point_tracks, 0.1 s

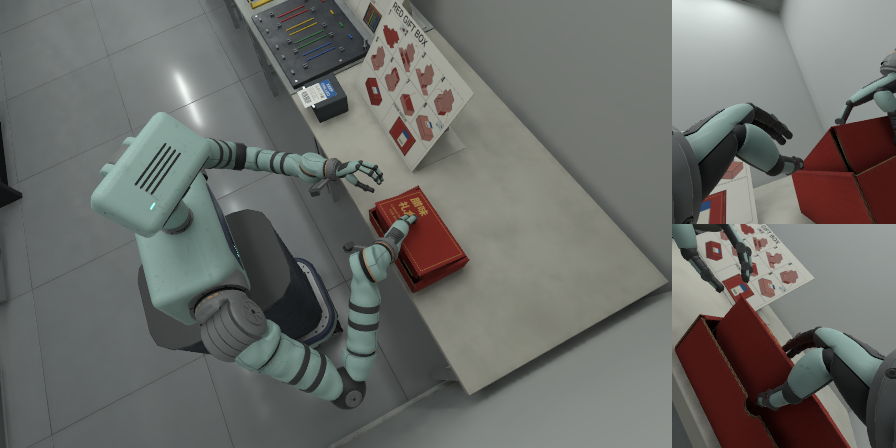R 174 23 960, 33 9 94, 56 -82 -12, 67, tips 13 1 104, 18 81 105, 4 80 105. L 107 -109 1002, 82 57 3, -39 53 75, 29, tips 11 -16 105, 17 -57 106, 3 -58 106. Base. Camera 1859, -11 -38 -92
0: (392.4, 228.0, 0.847)
1: (391.5, 245.1, 0.965)
2: (410.4, 218.1, 0.955)
3: (0.013, 0.001, 0.104)
4: (0.018, 0.081, 0.105)
5: (0.004, 0.080, 0.105)
10: (337.9, 158.3, 0.997)
11: (369.6, 188.7, 1.020)
12: (378.1, 177.8, 0.983)
13: (0.011, -0.016, 0.105)
14: (0.017, -0.057, 0.106)
15: (0.003, -0.058, 0.106)
base: (0.000, 0.000, 0.000)

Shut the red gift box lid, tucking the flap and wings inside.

0: (397.1, 221.1, 0.850)
1: (391.3, 243.8, 0.960)
2: (407.4, 222.1, 0.966)
3: (0.012, 0.005, 0.105)
4: (0.018, 0.077, 0.106)
5: (0.004, 0.079, 0.105)
10: (324.1, 147.0, 1.007)
11: (355.5, 177.4, 1.043)
12: (366.3, 162.1, 0.992)
13: (0.012, -0.009, 0.105)
14: (0.017, -0.068, 0.105)
15: (0.003, -0.068, 0.105)
